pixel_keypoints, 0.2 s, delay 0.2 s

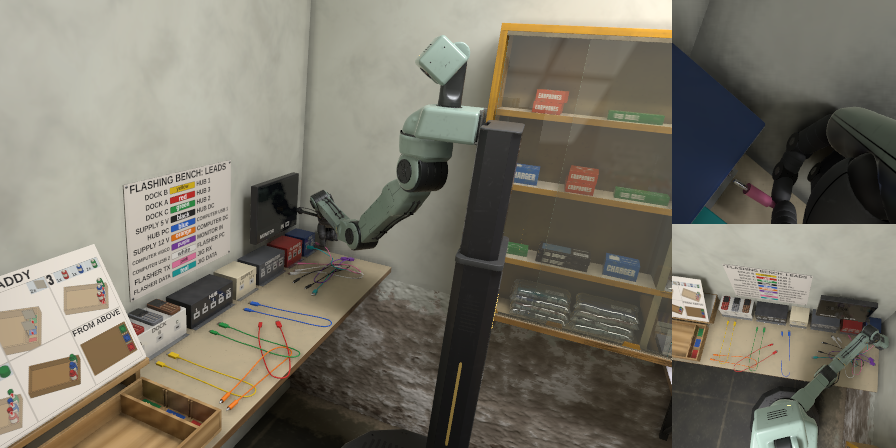R -46 101 2175, -6 97 24, 37 -20 91, 0, tips 23 46 129, 30 60 131, 8 54 76, -14 51 68. Base. Camera 817, 7 -95 -31

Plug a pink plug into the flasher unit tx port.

R489493501488534501489532501t501509496i497492495m500500501r500500500 B500500500
